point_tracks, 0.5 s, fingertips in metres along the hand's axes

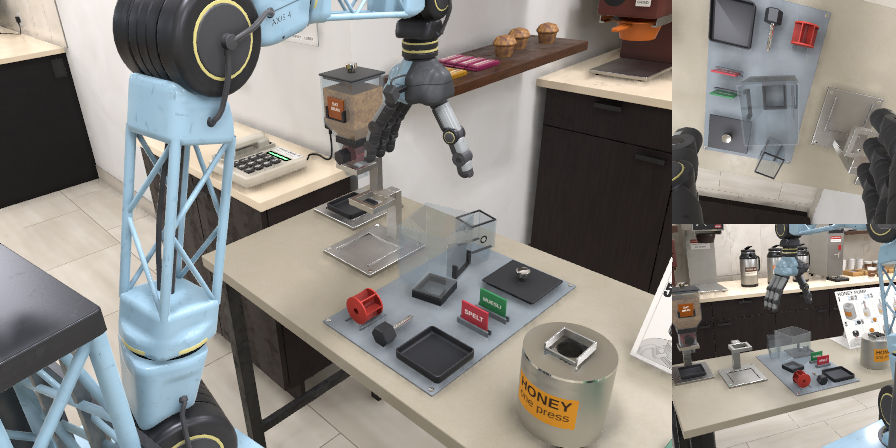R 151 -124 1061, 7 88 47, -76 -26 59, 152, tips 0 -92 176, 30 90 178, 0 90 178, -30 90 178. Base. Camera 697, -6 -88 -47
0: (418.9, 88.9, 1.005)
1: (461.2, 164.1, 1.010)
2: (380.3, 145.8, 1.112)
3 thumb: (0.000, -0.092, 0.176)
4 index: (0.030, 0.090, 0.178)
5 middle: (0.000, 0.090, 0.178)
6 ring: (-0.030, 0.090, 0.178)
base: (0.000, 0.000, 0.000)

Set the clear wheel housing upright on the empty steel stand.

0: (446.9, 113.5, 1.076)
1: (476.3, 184.0, 1.082)
2: (416.7, 164.6, 1.181)
3 thumb: (0.000, -0.076, 0.175)
4 index: (0.030, 0.071, 0.178)
5 middle: (0.000, 0.071, 0.178)
6 ring: (-0.030, 0.071, 0.178)
